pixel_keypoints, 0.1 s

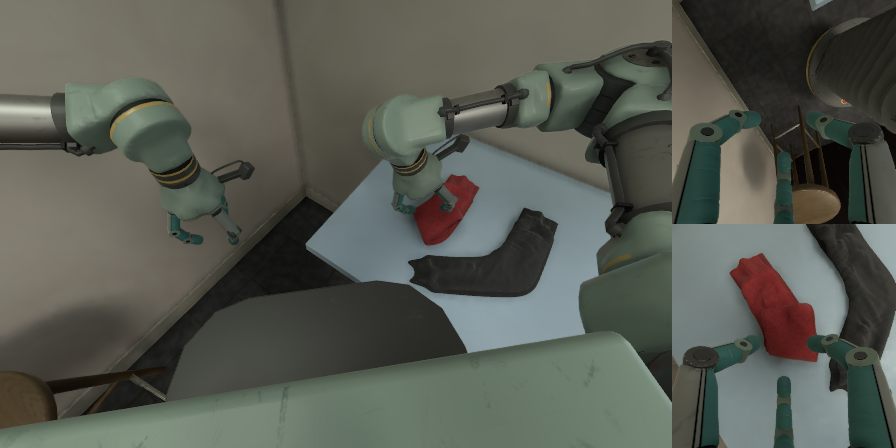R 197 -54 576, 47 35 81, -13 94 -32, 60, tips 0 -38 146, 33 19 147, -33 19 147. L -227 11 513, -1 56 83, 86 43 -28, 60, tips 0 38 147, 33 -19 147, -33 -19 147. Base. Head -8 56. Camera 1364, 0 -55 -83

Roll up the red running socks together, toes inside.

R576422505590436505589491502t500500500i500500500m500500500 L354445500397521500367494500t500500500i500500500m500500500 B500500500 E499500
